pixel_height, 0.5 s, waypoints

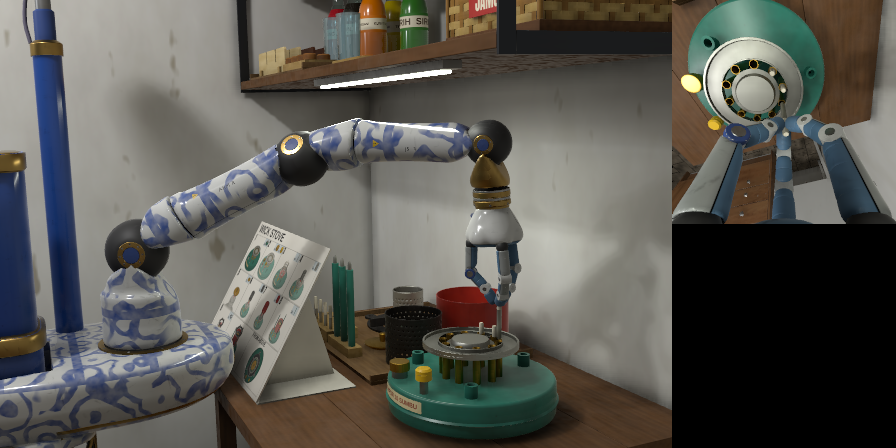R 257 302 1214, 6 100 1, 91 -5 -41, 2, tips 0 -8 146, 8 5 146, -9 5 146. Base. Camera 500, 0 14 99, 100 3 0

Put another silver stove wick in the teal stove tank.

R497316163500500500498t500509495i485494491m514493491 B500500500
